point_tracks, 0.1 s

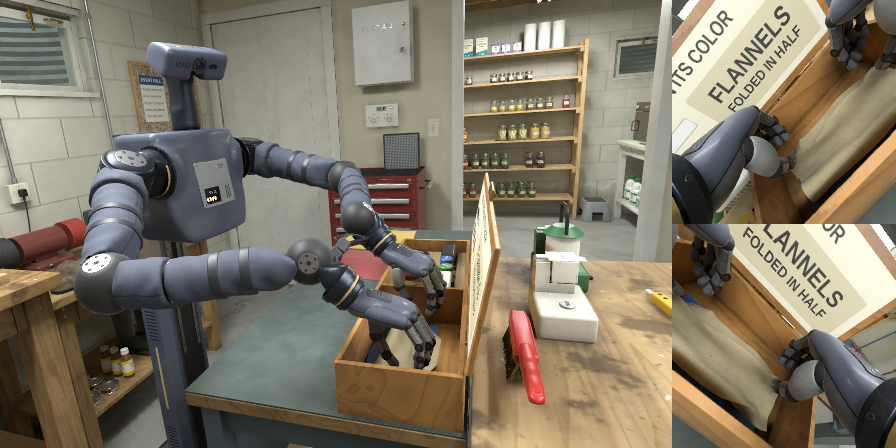R 111 215 671, 26 95 17, 96 -23 -18, 22, tips 15 28 125, 21 65 125, 4 66 125, -13 65 122, -28 68 109. L 170 167 839, 26 95 18, -79 10 61, 22, tips 15 -28 124, 21 -65 125, 4 -65 125, -13 -66 122, -28 -68 109. Base. Camera 432, -7 -97 -25
0: (386.8, 288.1, 0.651)
1: (391.4, 359.7, 0.675)
2: (417.6, 355.2, 0.668)
3: (0.015, 0.028, 0.125)
4: (0.021, 0.065, 0.125)
5: (0.004, 0.066, 0.125)
6: (-0.013, 0.065, 0.122)
7: (-0.028, 0.068, 0.109)
10: (406.4, 250.5, 0.817)
11: (410.7, 306.6, 0.852)
12: (429.9, 307.0, 0.826)
13: (0.015, -0.028, 0.124)
14: (0.021, -0.065, 0.125)
15: (0.004, -0.065, 0.125)
16: (-0.013, -0.066, 0.122)
17: (-0.028, -0.068, 0.109)
base: (0.000, 0.000, 0.000)

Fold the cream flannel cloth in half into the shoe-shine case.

0: (386.5, 281.1, 0.648)
1: (391.2, 353.2, 0.673)
2: (417.4, 348.6, 0.665)
3: (0.015, 0.028, 0.124)
6: (-0.013, 0.066, 0.122)
10: (405.9, 245.0, 0.815)
11: (410.2, 301.5, 0.849)
12: (429.5, 301.7, 0.824)
13: (0.015, -0.028, 0.125)
15: (0.004, -0.066, 0.125)
16: (-0.013, -0.065, 0.122)
17: (-0.028, -0.068, 0.110)
